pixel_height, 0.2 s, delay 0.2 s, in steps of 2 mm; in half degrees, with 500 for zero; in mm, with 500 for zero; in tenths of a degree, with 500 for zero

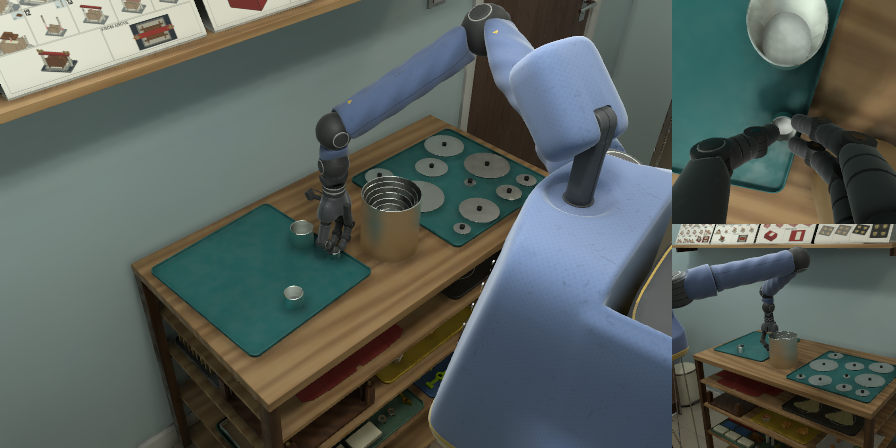R -13 1197 1400, 0 100 -1, 56 1 83, 11, tips 0 -17 176, 15 17 178, -15 16 178. Base. Camera 2081, 0 63 78, 100 1 0

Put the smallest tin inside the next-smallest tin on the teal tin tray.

R330240456500503500489t500530484i500477489m500475488 B500500500
